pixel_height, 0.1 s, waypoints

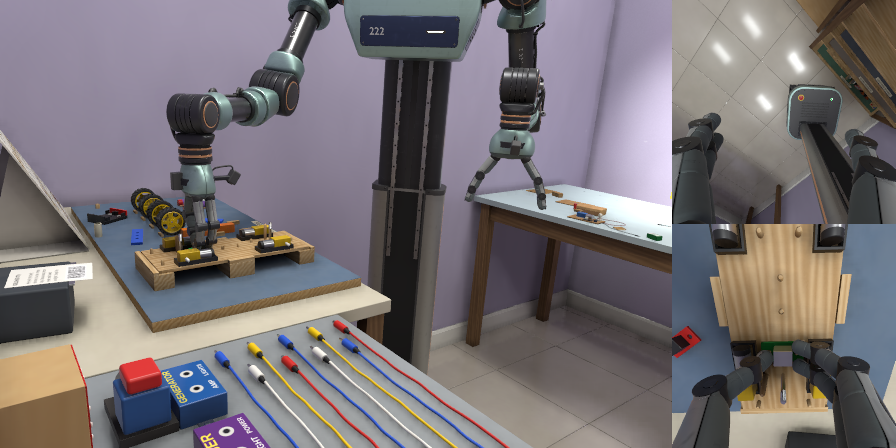R -246 302 941, 1 100 -1, 58 -1 -81, 20, tips 0 -21 146, 12 17 147, -12 16 147. L 372 232 1096, 0 100 0, -96 0 27, 126, tips 0 75 145, 12 -74 147, -12 -74 147. Base. Camera 379, 1 27 96, 100 -4 0

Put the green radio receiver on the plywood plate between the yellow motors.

R198239077500500500506t500498500i500503500m500505500 L505197147499500500500 B500500500
